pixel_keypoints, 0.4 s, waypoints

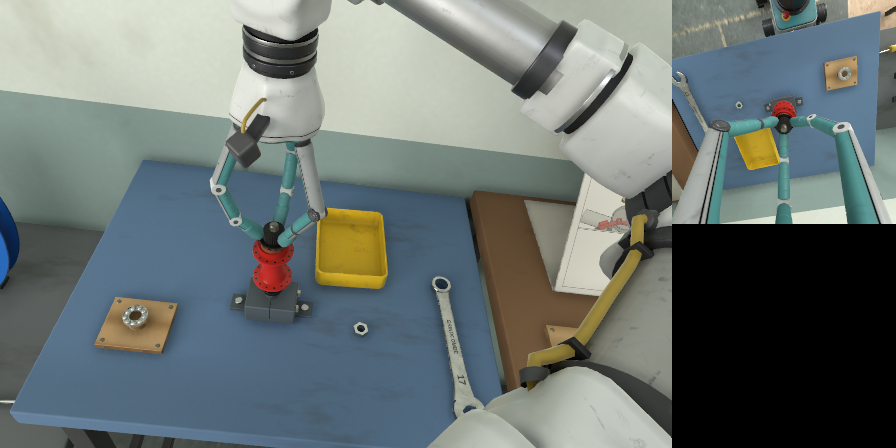R -69 6 546, -11 69 72, -71 -56 43, 18, tips 0 -16 199, 13 9 199, -13 7 199. Camera 554, 11 -69 -71

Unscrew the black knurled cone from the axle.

R441378499444517504431498494t500503499i495497498m505498498
